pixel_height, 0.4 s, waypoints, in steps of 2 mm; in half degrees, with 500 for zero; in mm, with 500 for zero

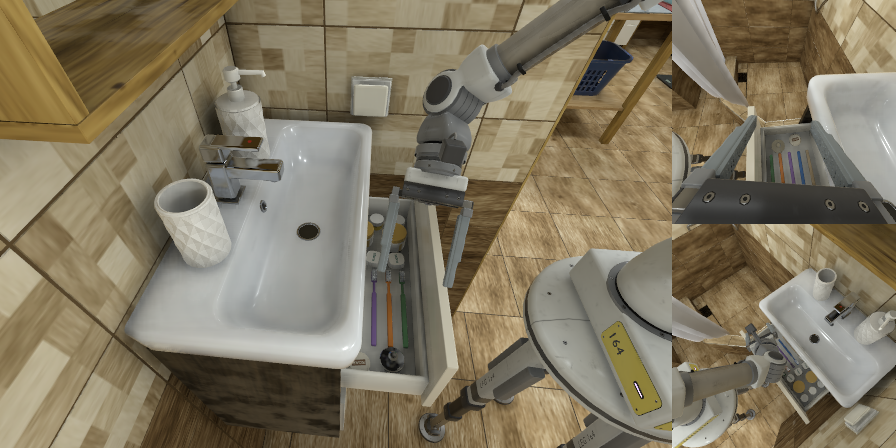R 109 390 269, -21 67 -71, -96 0 28, 80. Camera 1455, 0 74 68, 100 0 0

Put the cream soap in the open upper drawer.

R415266537500500499500
